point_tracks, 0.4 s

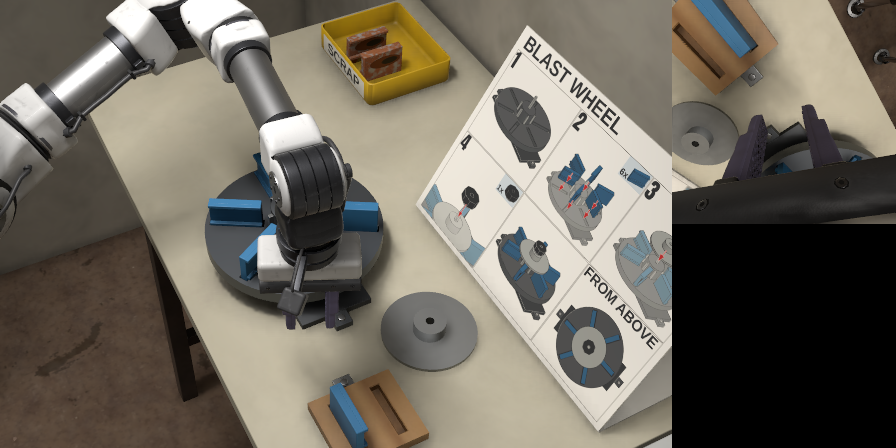R -30 108 1165, -1 68 74, -100 3 -4, 34. Base. Camera 1036, 0 -68 -73
0: (308.3, 247.7, 1.077)
1: (332.9, 314.6, 1.166)
2: (286.1, 316.1, 1.164)
base: (0.000, 0.000, 0.000)

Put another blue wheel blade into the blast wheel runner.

0: (343.5, 322.9, 1.042)
1: (365.1, 378.2, 1.138)
2: (321.2, 395.0, 1.123)
